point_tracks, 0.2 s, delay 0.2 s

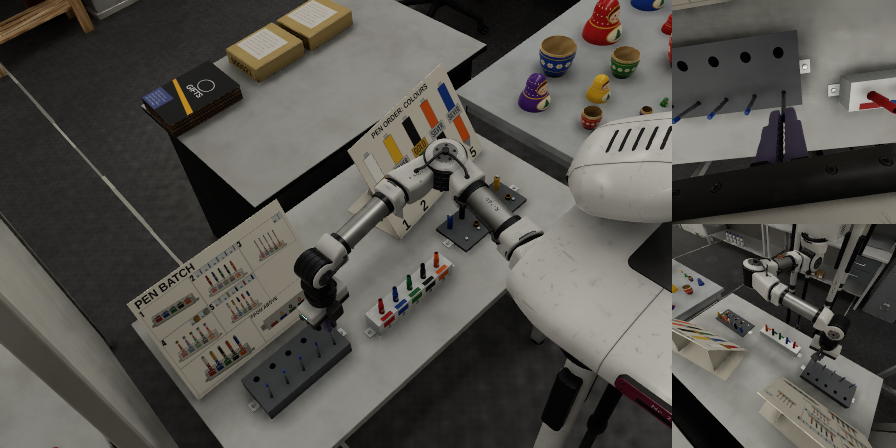R -15 229 1419, 13 63 77, 68 -62 39, 5. Base. Camera 1362, -13 -63 -77
0: (320.9, 295.1, 1.326)
1: (324.9, 327.0, 1.414)
2: (332.2, 319.7, 1.423)
base: (0.000, 0.000, 0.000)

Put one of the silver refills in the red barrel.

0: (326.4, 267.5, 1.272)
1: (331.0, 301.8, 1.360)
2: (337.2, 295.7, 1.368)
